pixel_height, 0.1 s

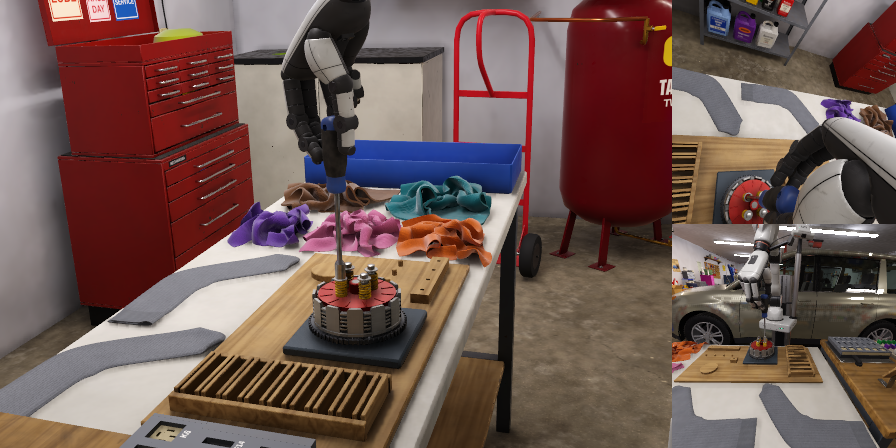R -12 203 990, 20 94 -26, -56 33 76, 29, tips 21 41 177, 34 92 178, 9 91 179, -14 57 94, -31 55 85. Base. Camera 506, -1 30 95, 100 4 0

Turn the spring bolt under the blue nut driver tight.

R333143302500519500483t503528491i498488496m500488494r500500496l501501496 B500500500
